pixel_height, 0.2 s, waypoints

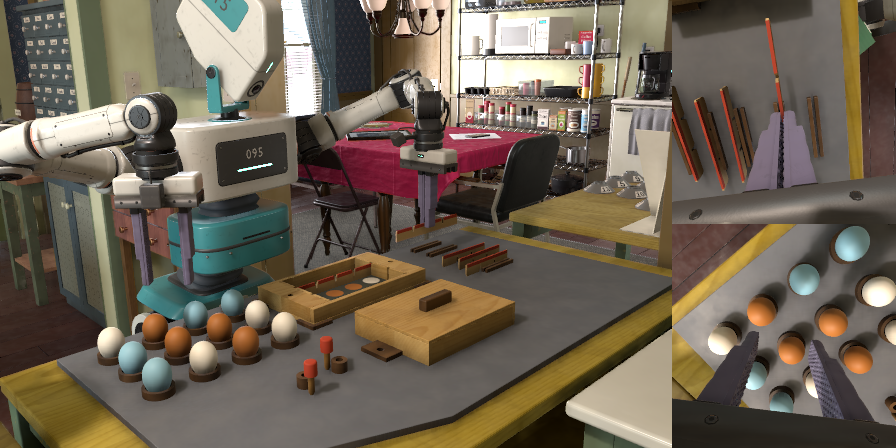R -282 357 1024, 0 100 0, 100 0 -5, 55. L 194 400 1471, 0 100 0, -66 0 75, 2. Base. Camera 494, -1 26 96, 100 3 0

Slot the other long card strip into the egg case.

R167275138500500500500 L415226094499500501498 B500500500
